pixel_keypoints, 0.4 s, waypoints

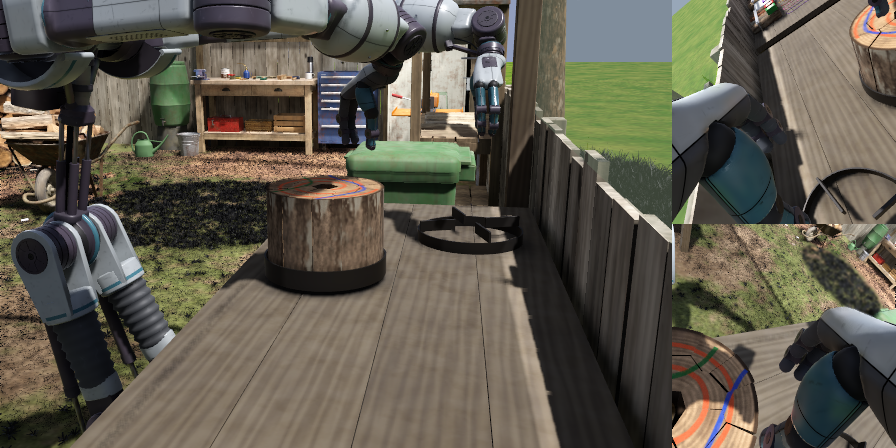R 52 -188 1520, 0 97 26, -49 -22 84, 70, tips 22 13 154, 30 103 155, 6 104 154. L 348 -236 1644, 1 97 25, 7 -25 96, 85, tips 21 -5 153, 30 -110 155, 6 -111 155. Base. Camera 1344, -1 -97 -26

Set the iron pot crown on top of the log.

R522288500534375498511368502t500500500i500500500m500500500 L647274500641347498647354502t500500500i500500500m500500500 B509561464
